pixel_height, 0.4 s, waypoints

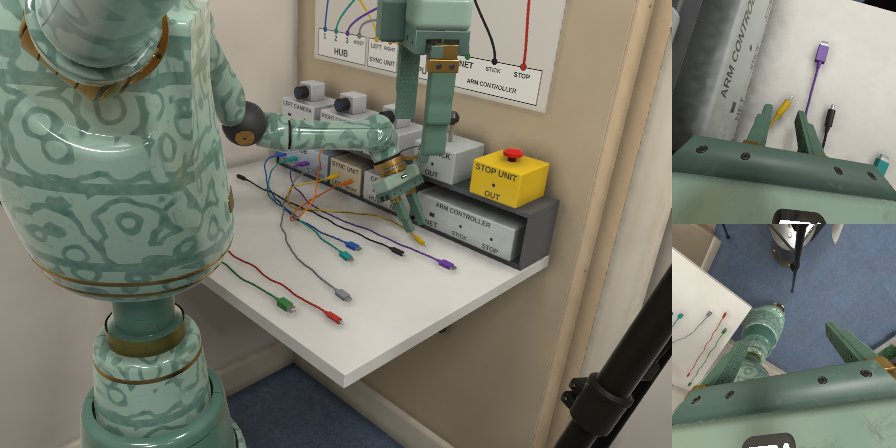R 86 160 575, 0 100 0, 10 0 -99, 110. L 195 566 1215, 43 86 -28, -68 10 -72, 33. Base. Camera 611, 2 43 90, 100 -4 0

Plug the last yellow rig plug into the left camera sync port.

R417121451 L416236013499501501500
